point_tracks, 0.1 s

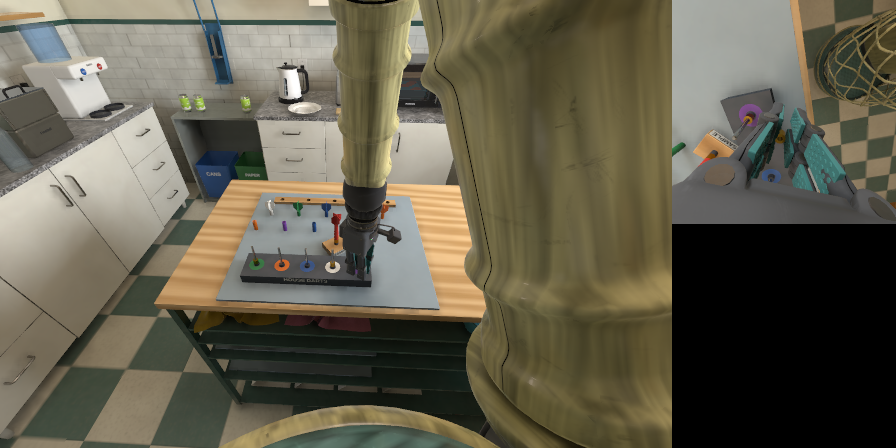R 57 109 679, 0 76 65, -52 56 -65, 12. Base. Head -23 41. Camera 636, 0 -75 -66
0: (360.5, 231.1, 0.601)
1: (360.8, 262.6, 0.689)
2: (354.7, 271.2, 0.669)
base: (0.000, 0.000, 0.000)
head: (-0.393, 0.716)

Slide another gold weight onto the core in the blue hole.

0: (340.8, 214.9, 0.606)
1: (341.1, 249.5, 0.691)
2: (339.1, 255.1, 0.677)
